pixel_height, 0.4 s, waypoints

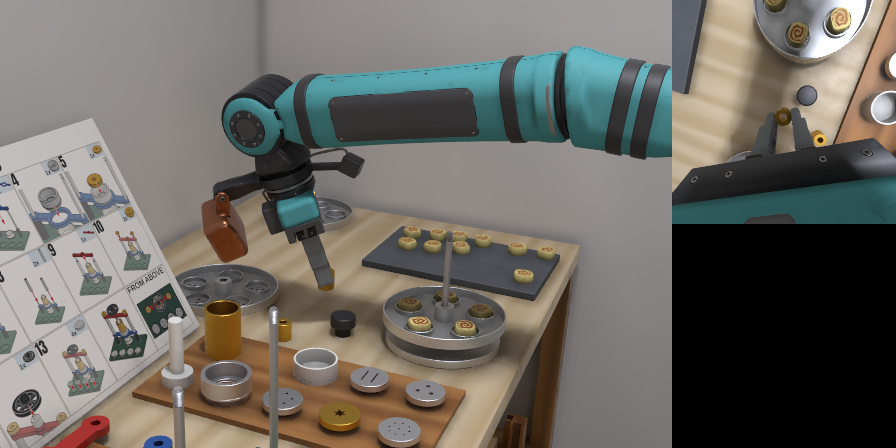R -6 464 1070, 34 94 3, 10 0 -100, 21. Camera 536, 1 35 94, 100 -2 0

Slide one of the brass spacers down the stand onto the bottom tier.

R425205181500500500495
